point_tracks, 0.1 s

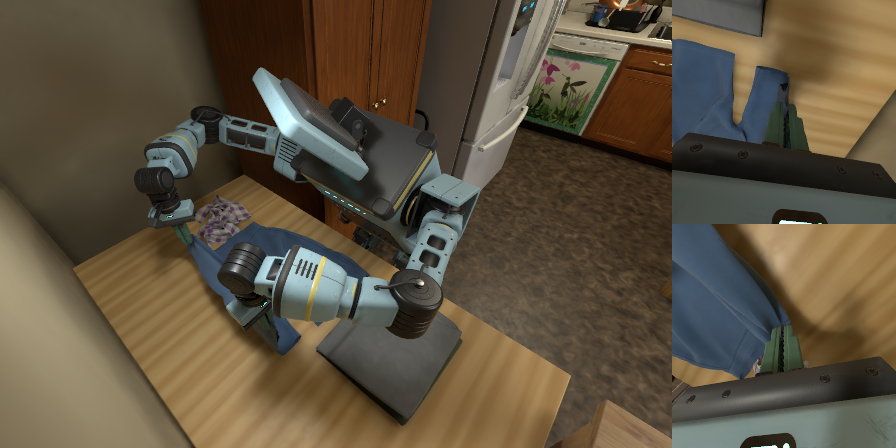R -447 46 997, 12 77 63, -97 21 -8, 3. L -155 221 749, 6 68 73, -66 58 -49, 4. Base. Camera 1644, -2 -72 -69
0: (168.5, 206.3, 0.921)
1: (189.8, 237.4, 0.998)
2: (181.9, 239.1, 0.996)
10: (253.7, 292.9, 0.662)
11: (262.3, 325.0, 0.743)
12: (270.3, 317.4, 0.755)
base: (0.000, 0.000, 0.000)

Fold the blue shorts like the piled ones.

0: (172.4, 201.1, 0.927)
1: (194.6, 231.9, 1.004)
2: (186.4, 234.6, 1.000)
10: (262.4, 282.2, 0.669)
11: (271.0, 314.6, 0.751)
12: (279.1, 306.8, 0.763)
